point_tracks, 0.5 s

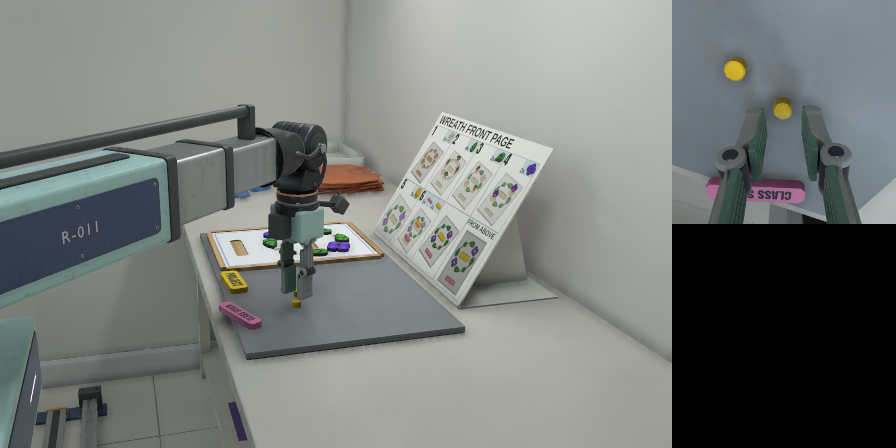R -63 99 1118, -2 95 30, 73 22 -65, 24. Base. Camera 476, 2 -96 -30
0: (296.0, 213.2, 1.082)
1: (286.1, 281.2, 1.132)
2: (305.4, 288.9, 1.103)
base: (0.000, 0.000, 0.000)

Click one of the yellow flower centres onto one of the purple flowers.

0: (296.3, 224.6, 1.088)
1: (286.5, 291.8, 1.139)
2: (305.6, 299.7, 1.110)
